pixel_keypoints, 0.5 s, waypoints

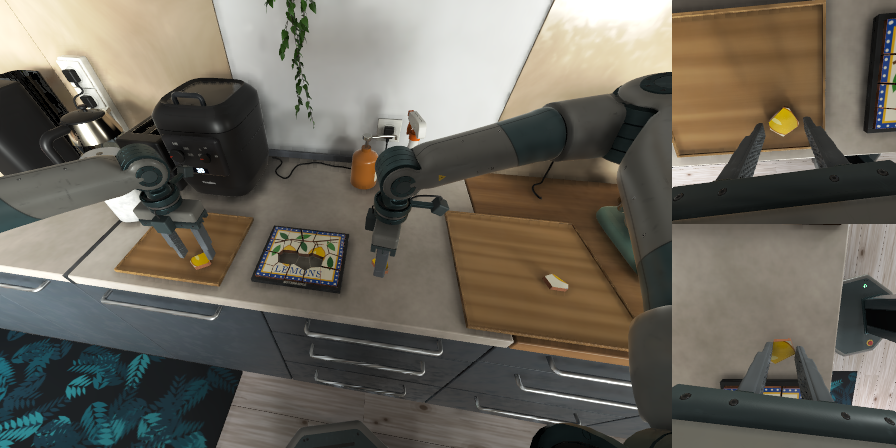R 107 95 620, 1 70 72, -28 69 -67, 37. L -359 74 671, 0 69 72, 100 6 -5, 63. Base. Head -6 46. Camera 586, 0 -69 -72

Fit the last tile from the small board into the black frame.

R481494568485540540482549582 L340492500376543500345540500 B500500500 E501500
